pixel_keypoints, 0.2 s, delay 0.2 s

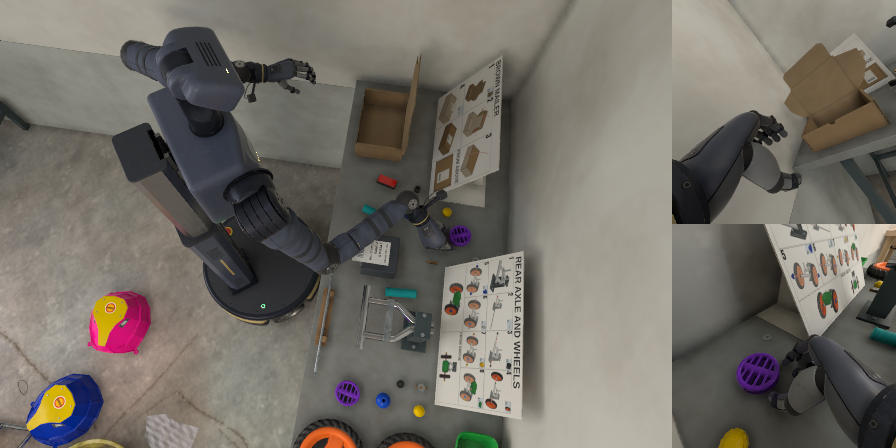R 373 48 1447, 60 14 79, 24 91 -34, 29, tips 15 16 124, 15 77 126, 6 43 74, -10 40 65, -22 39 59. L -108 -476 1496, 64 19 74, -76 32 57, 60, tips 15 -9 125, 21 -84 125, 4 -84 125, -12 -85 122, -28 -87 109. Base. Camera 1386, 0 -35 -94

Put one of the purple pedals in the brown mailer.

R596512497607504502615535495t500477500i500518500m500500500r500500501l500500500 L442269500459302502477283498t500500500i500500500m500499500r500500500 B500500500
